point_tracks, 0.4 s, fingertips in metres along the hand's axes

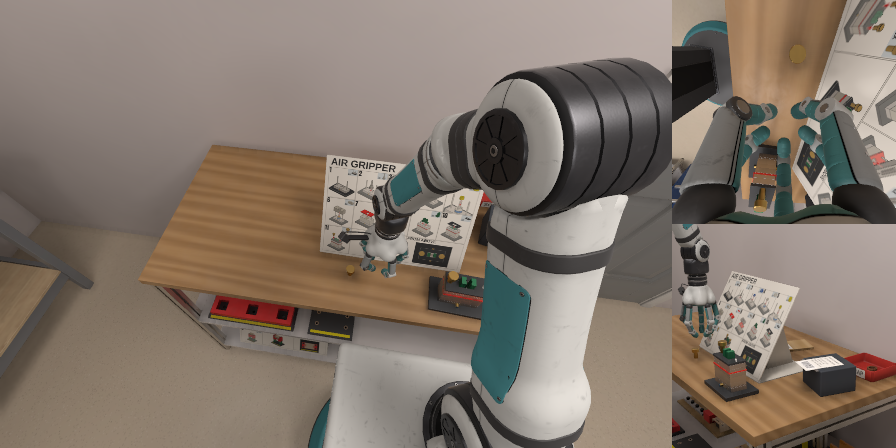R 118 99 846, 1 57 82, 81 -48 33, 38, tips 0 -27 147, 26 -8 146, 16 22 147, -16 22 146, -25 -8 146. Base. Camera 867, 0 -57 -82
0: (385.3, 236.0, 0.748)
1: (371.3, 266.4, 0.837)
2: (388.2, 255.1, 0.855)
3 thumb: (0.000, -0.027, 0.147)
4 index: (0.026, -0.008, 0.146)
5 middle: (0.016, 0.022, 0.147)
6 ring: (-0.016, 0.022, 0.146)
7 little: (-0.025, -0.008, 0.146)
base: (0.000, 0.000, 0.000)

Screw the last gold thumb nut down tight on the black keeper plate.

0: (354.6, 238.8, 0.793)
1: (350.4, 271.1, 0.875)
2: (354.7, 252.9, 0.907)
3 thumb: (0.000, -0.026, 0.146)
4 index: (0.025, -0.009, 0.146)
5 middle: (0.017, 0.021, 0.147)
6 ring: (-0.016, 0.021, 0.146)
7 little: (-0.026, -0.008, 0.147)
